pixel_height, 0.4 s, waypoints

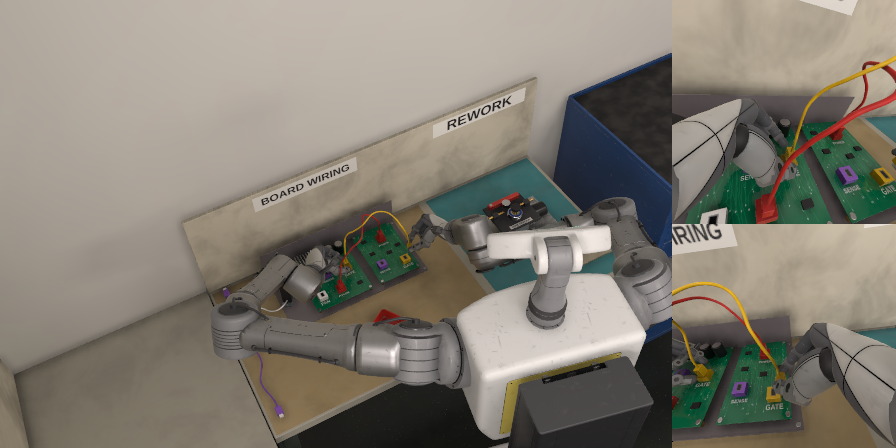R 52 1619 1295, -63 77 -9, -12 2 99, 2, tips 16 38 133, 17 63 135, 7 49 68, -11 47 60. L -138 1642 1263, 61 73 31, 46 0 -89, 15, tips 15 -28 134, 16 -73 135, 7 -46 80, -11 -44 71. Base. Camera 1690, -7 76 65, 100 10 0

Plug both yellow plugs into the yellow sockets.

R406246071504471501498t504536483i507466481m500500500r500499500 L342262048t499500500i500501500m500500500r500500500 B500500500
